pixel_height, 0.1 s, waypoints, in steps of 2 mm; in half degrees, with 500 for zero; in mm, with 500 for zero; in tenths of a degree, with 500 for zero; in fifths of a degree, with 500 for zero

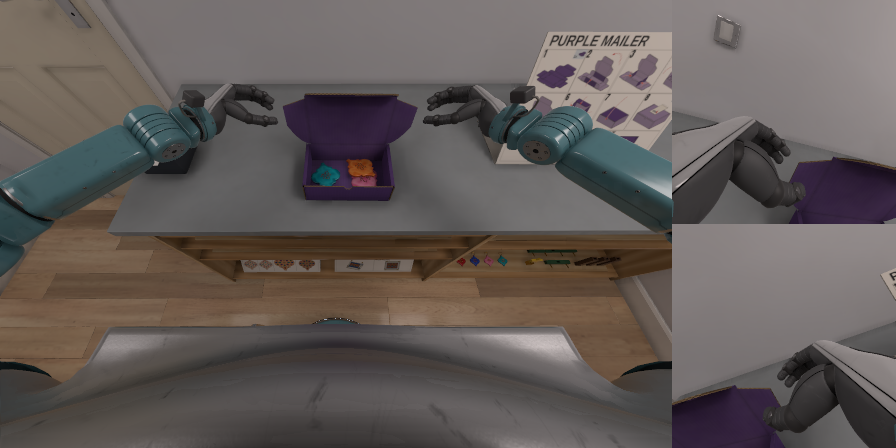R 213 329 449, -85 43 30, 33 -1 94, 42, tips 15 19 124, 21 75 125, 4 75 125. L -150 333 454, 85 45 26, 26 7 -96, 41, tips 15 -19 124, 21 -75 125, 4 -75 126. Base. Head 0 63. Camera 1278, 0 89 45, 100 0 0

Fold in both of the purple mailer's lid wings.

R417109468501502505499t500500500i500501500m500500500 L281108468498495493501t500501500i500500500m500499500 B500500500 E499499
